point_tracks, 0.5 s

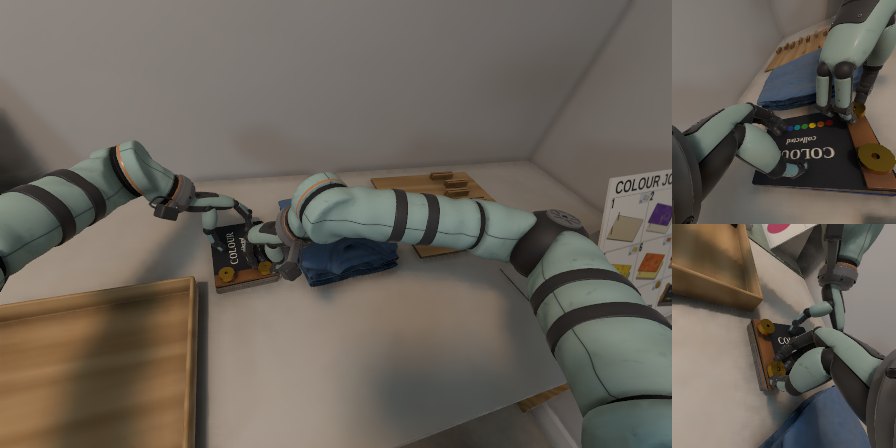R -124 74 518, -13 73 67, -86 -42 29, 15, tips 10 25 104, 20 54 105, 4 52 104. L -195 27 564, 19 84 51, -64 50 -59, 49, tips 16 -11 104, 18 -73 105, 5 -73 104. Base. Head -24 26. Camera 454, 13 -73 -67
0: (261.9, 213.8, 0.437)
1: (272.4, 269.6, 0.513)
2: (256.8, 260.4, 0.523)
3: (0.010, 0.025, 0.104)
4: (0.020, 0.054, 0.105)
5: (0.004, 0.052, 0.104)
10: (207.6, 179.7, 0.503)
11: (217.3, 247.0, 0.543)
12: (247.7, 228.1, 0.584)
13: (0.016, -0.011, 0.104)
14: (0.018, -0.073, 0.105)
15: (0.005, -0.073, 0.104)
base: (0.000, 0.000, 0.000)
head: (-0.420, 0.455)

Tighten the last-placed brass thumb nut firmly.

0: (261.2, 212.5, 0.439)
1: (266.6, 267.7, 0.514)
2: (261.9, 259.9, 0.526)
3: (0.017, 0.046, 0.096)
4: (0.017, 0.041, 0.100)
5: (0.003, 0.050, 0.102)
10: (209.6, 187.3, 0.513)
11: (217.2, 253.9, 0.551)
12: (249.6, 233.6, 0.595)
13: (0.013, -0.007, 0.105)
15: (0.004, -0.073, 0.105)
head: (-0.421, 0.454)
